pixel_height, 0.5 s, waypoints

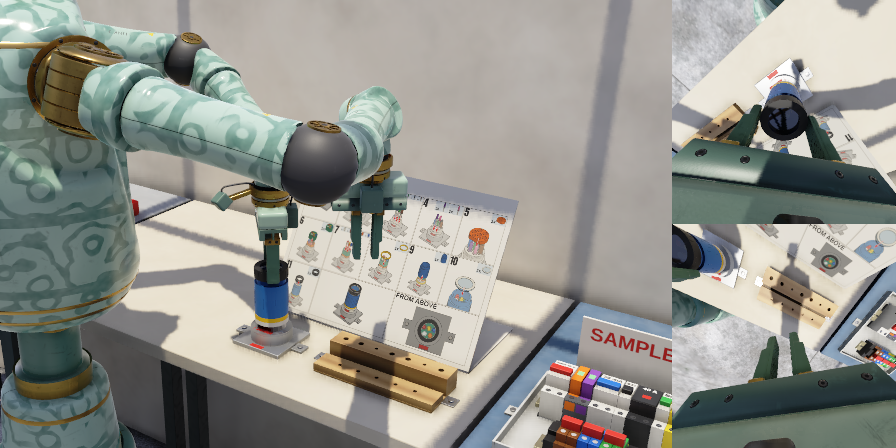R 55 512 1185, -1 100 0, 99 1 12, 17. L -100 607 1320, 0 100 0, -15 0 99, 61. Base. Camera 748, 1 37 93, 100 -2 0

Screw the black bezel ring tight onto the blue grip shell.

R365249236 L271267141500501500494 B500500500
